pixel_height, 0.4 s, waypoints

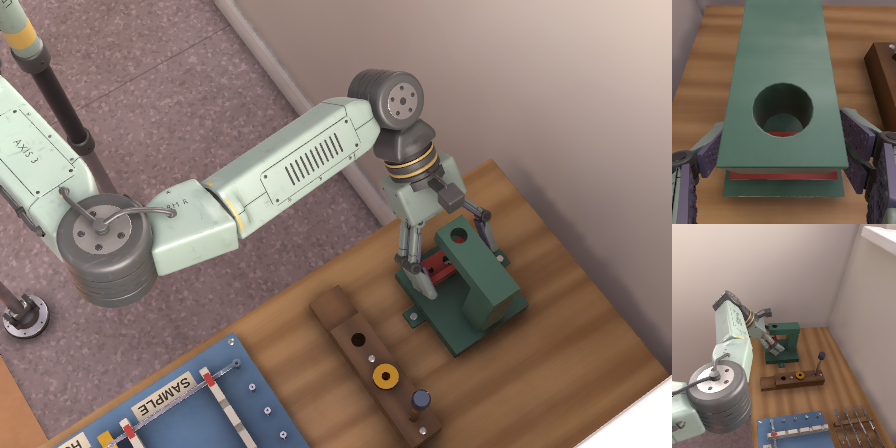R 160 1149 410, 40 71 -58, -83 0 -56, 92. Camera 1218, 0 93 38, 100 0 0

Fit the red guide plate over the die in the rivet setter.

R456269056500500500496
